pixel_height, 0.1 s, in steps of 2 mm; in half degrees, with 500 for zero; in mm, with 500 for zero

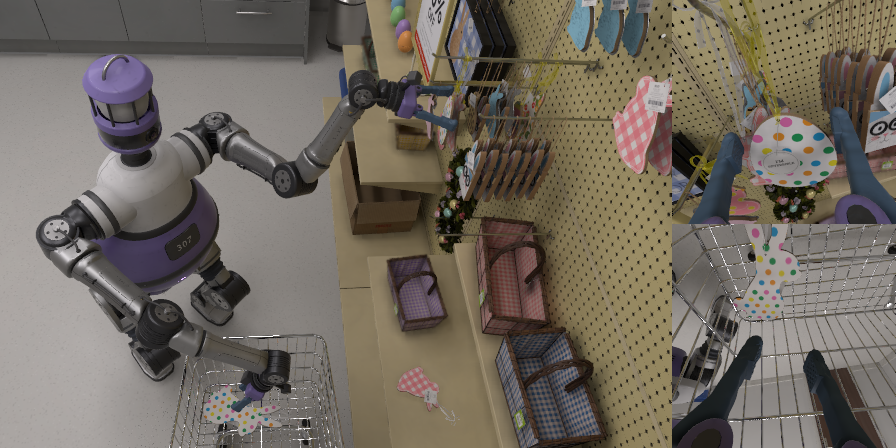R -142 1603 527, -48 87 -10, -23 -23 -94, 50. L 337 886 982, 99 14 -5, -5 0 -100, 100. Camera 2306, 6 81 58, 100 -8 0

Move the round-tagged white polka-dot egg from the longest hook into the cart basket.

R241396352500500500500 L448111704500500500500
